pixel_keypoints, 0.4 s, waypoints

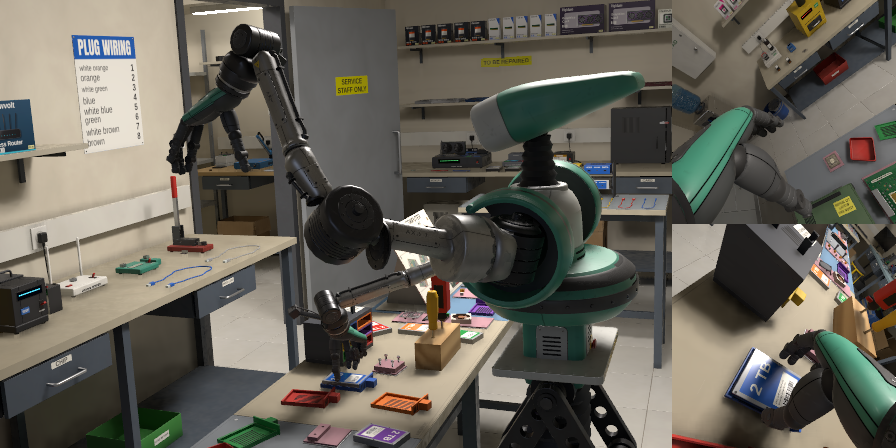R 22 364 2070, 5 98 18, 43 -19 88, 69, tips 15 4 125, 24 89 125, 7 88 125, -10 40 66, -21 39 59. L -204 -98 1397, 6 98 18, 91 2 -41, 96, tips 15 12 123, 21 -106 124, 4 -106 125, -13 -107 122, -28 -104 102. Base. Camera 763, -6 -98 -18

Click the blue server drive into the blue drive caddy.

R505648500502724504513709495t500511500i500488500m500488500r500500500l500500500 L373305500 B500500500
